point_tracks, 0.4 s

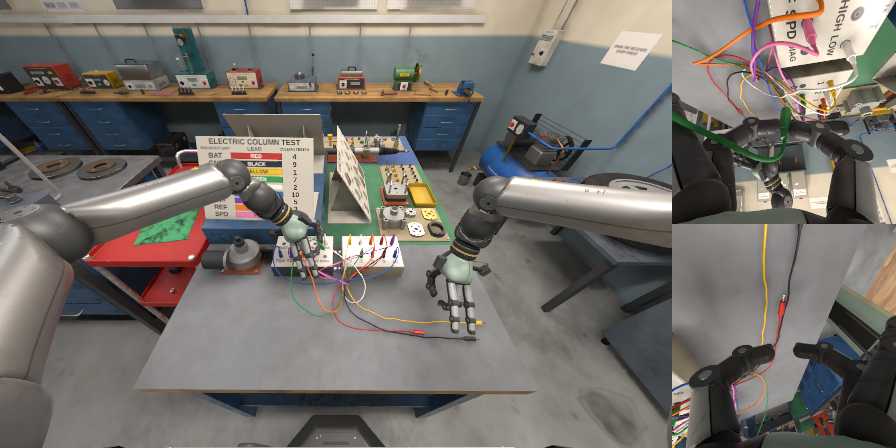R 267 204 599, -26 89 37, 15 42 -89, 18, tips 0 -19 129, 23 102 129, 0 17 130, -23 102 129. L -45 65 671, 60 56 57, 17 -79 59, 6, tips 0 13 129, 23 -103 129, 0 -10 131, -23 -103 128. Base. Head 0 44. Camera 685, 0 -72 -70
0: (455.6, 262.3, 0.554)
1: (431.2, 294.4, 0.616)
2: (439.1, 304.7, 0.582)
3: (0.000, -0.019, 0.129)
4: (0.023, 0.102, 0.129)
5: (0.000, 0.017, 0.130)
6: (-0.023, 0.102, 0.129)
10: (291.4, 222.3, 0.603)
11: (320.8, 241.2, 0.679)
12: (319.0, 248.4, 0.664)
13: (0.000, 0.013, 0.129)
14: (0.023, -0.103, 0.129)
15: (0.000, -0.010, 0.131)
16: (-0.023, -0.103, 0.128)
base: (0.000, 0.000, 0.000)
head: (-0.001, 0.768)

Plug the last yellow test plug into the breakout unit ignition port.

0: (495.4, 278.2, 0.529)
1: (469.9, 303.7, 0.611)
2: (477.8, 316.2, 0.579)
3: (0.000, -0.018, 0.129)
6: (-0.023, 0.102, 0.130)
10: (295.1, 208.0, 0.631)
11: (316.1, 230.5, 0.717)
12: (316.0, 235.2, 0.703)
13: (0.000, -0.004, 0.116)
14: (0.023, -0.103, 0.128)
15: (0.000, 0.018, 0.109)
16: (-0.023, -0.104, 0.128)
head: (-0.003, 0.769)
